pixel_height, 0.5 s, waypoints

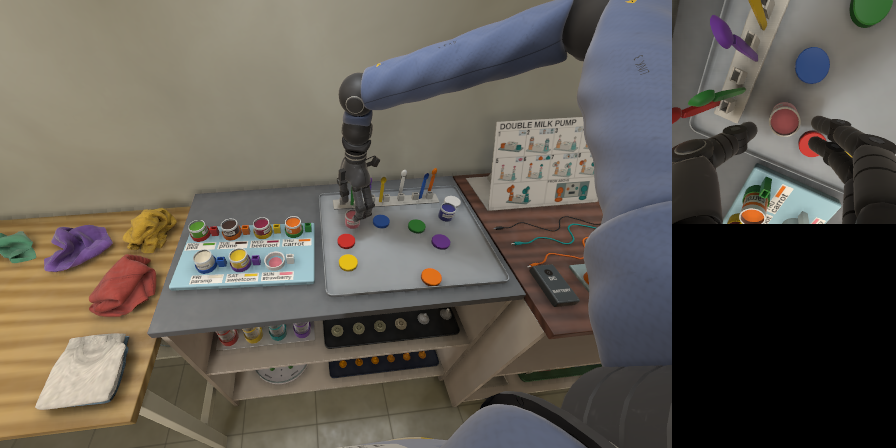R 51 633 683, -1 100 0, 48 0 -88, 69, tips 0 -47 176, 15 45 178, -15 45 178. Base. Head -15 46. Camera 720, 0 72 69, 100 0 0

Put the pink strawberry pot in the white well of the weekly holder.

R352206082500500500501t500500500i500500500m500500500 B500500500
